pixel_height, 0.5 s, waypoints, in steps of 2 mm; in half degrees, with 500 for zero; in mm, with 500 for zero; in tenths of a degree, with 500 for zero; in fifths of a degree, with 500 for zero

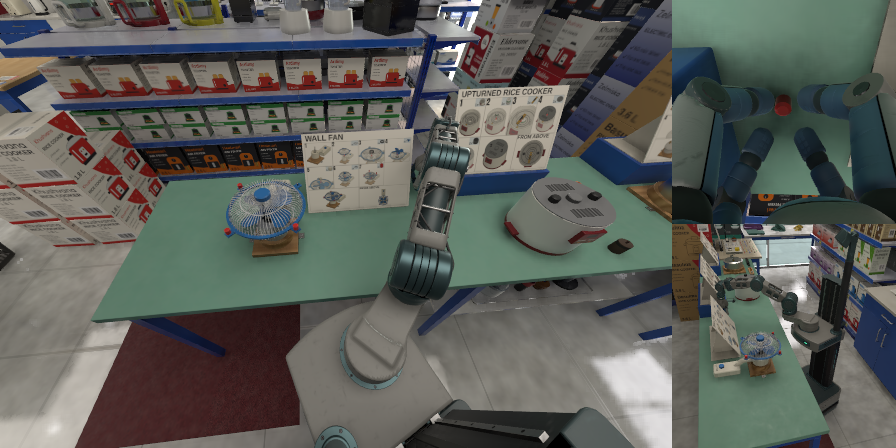R 372 651 754, 4 100 9, -75 -3 66, 32, tips 0 -25 158, 28 0 157, 0 26 158, -27 0 157. Base. Head -28 51. Camera 1551, 0 78 63, 100 0 0

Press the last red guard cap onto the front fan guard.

R419186441500500500480t500512500i492500500m500491500r509500500 B500500500 E501500
